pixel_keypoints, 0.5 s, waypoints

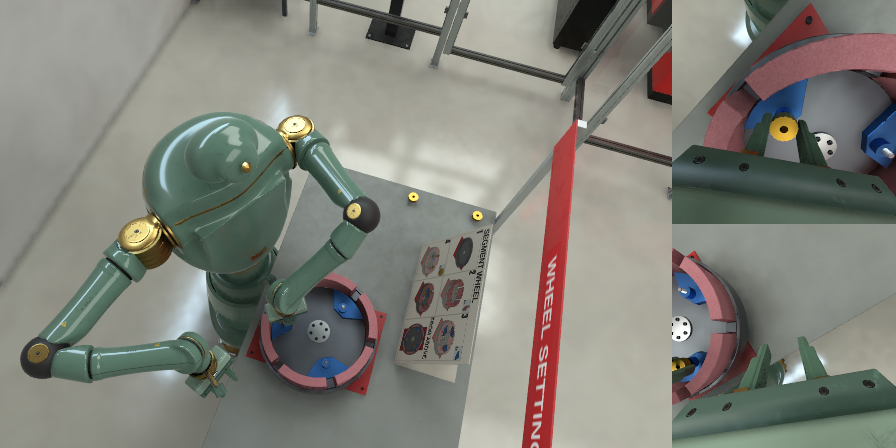R -283 417 1200, 25 61 75, -58 72 -39, 39. L -145 278 1377, -7 44 90, 95 -26 20, 34. Base. Camera 2307, 6 -44 -90

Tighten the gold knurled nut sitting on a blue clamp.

R370712499398724499383752499 L449621501461633502440644499 B500500500
